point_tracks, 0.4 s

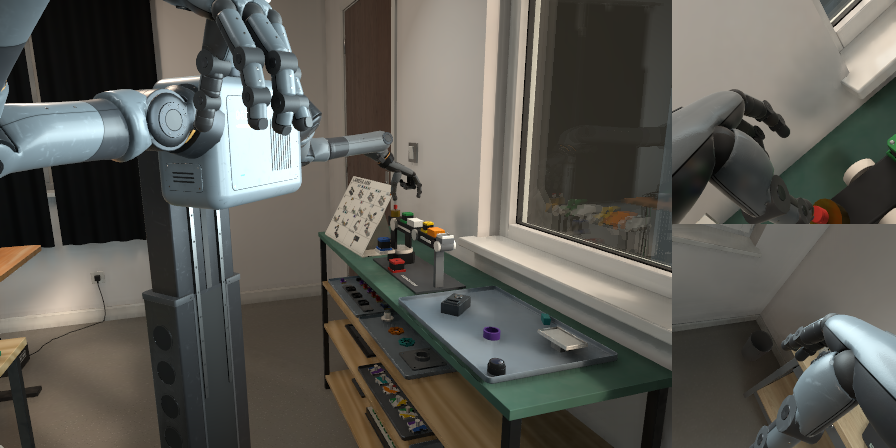R -81 -94 413, 3 98 21, 76 12 -64, 96, tips 17 -13 122, 29 106 123, 6 107 125, -18 107 121. L 259 -105 1738, 11 97 23, -98 14 -12, 46, tips 17 -4 123, 27 -89 124, 6 -44 75, -13 -40 67. Base. Camera 515, -2 -98 -21
0: (232.0, -34.9, 0.387)
1: (203.2, 117.2, 0.450)
2: (288.7, 113.6, 0.376)
3: (0.017, -0.013, 0.122)
4: (0.029, 0.106, 0.123)
5: (0.006, 0.107, 0.125)
6: (-0.018, 0.107, 0.121)
10: (402.8, 161.8, 1.710)
11: (396.7, 195.6, 1.734)
12: (414.1, 193.2, 1.742)
13: (0.017, -0.004, 0.123)
14: (0.027, -0.089, 0.124)
15: (0.006, -0.044, 0.075)
16: (-0.013, -0.040, 0.067)
base: (0.000, 0.000, 0.000)

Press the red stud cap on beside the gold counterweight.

0: (231.9, -34.7, 0.387)
1: (203.2, 117.3, 0.450)
2: (288.6, 113.6, 0.376)
4: (0.029, 0.106, 0.124)
10: (402.8, 162.7, 1.711)
11: (396.7, 196.5, 1.735)
12: (414.1, 194.0, 1.743)
13: (0.017, -0.003, 0.123)
14: (0.027, -0.089, 0.123)
